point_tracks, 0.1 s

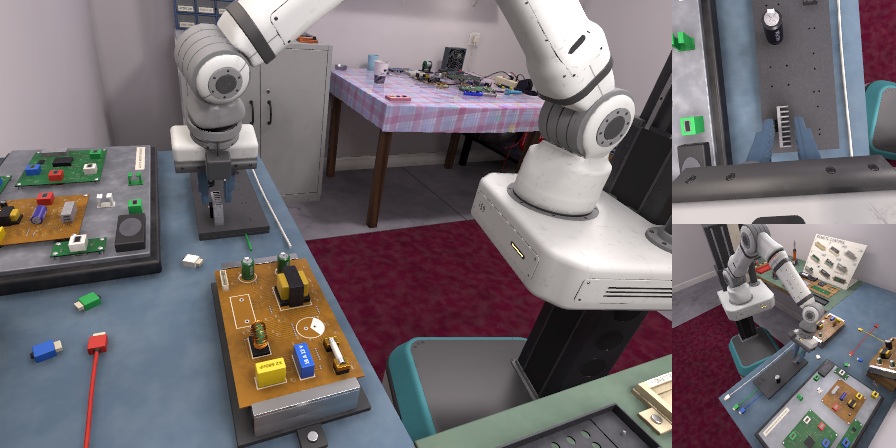R -190 -48 636, -21 61 76, 93 -11 34, 24. Camera 358, 9 -86 -51
0: (213.9, 133.9, 0.544)
1: (200.9, 194.1, 0.628)
2: (229.6, 191.9, 0.643)

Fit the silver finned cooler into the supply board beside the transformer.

0: (214.7, 136.2, 0.546)
1: (208.9, 195.3, 0.634)
2: (221.9, 194.3, 0.641)
